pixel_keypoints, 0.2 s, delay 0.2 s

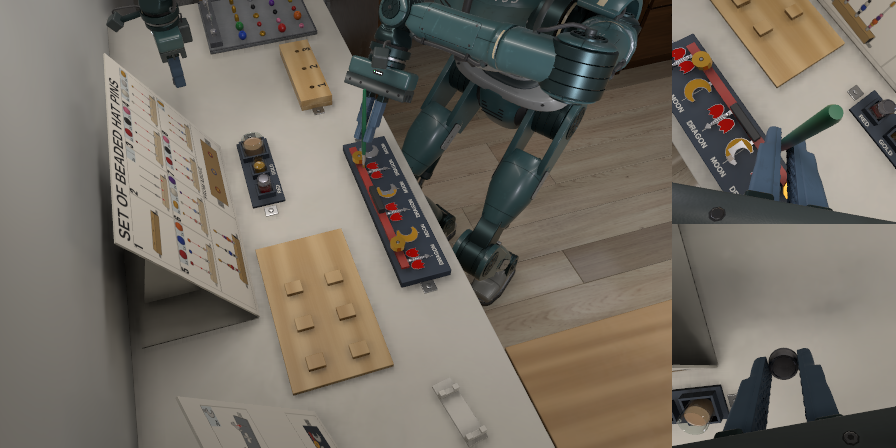R -320 -299 1184, 2 63 77, -37 -71 59, 24. L 50 -157 1018, -28 91 32, -86 -39 34, 7. Base. Camera 843, -3 -63 -78

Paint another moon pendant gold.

R327199500345287501340271498 L503262505469347518474356516 B500500500
